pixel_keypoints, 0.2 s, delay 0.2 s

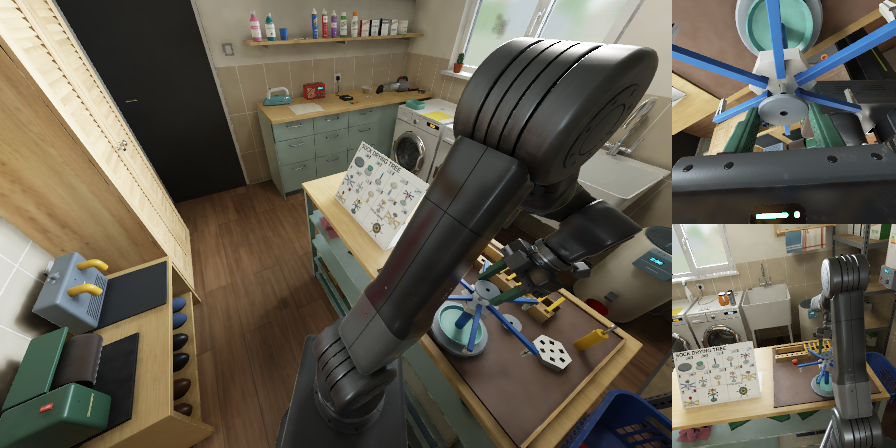R 363 152 550, -47 64 61, -3 67 -74, 55. Base. Camera 712, 0 -74 -68

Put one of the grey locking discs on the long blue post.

R698559518643582509655617523 B500500500
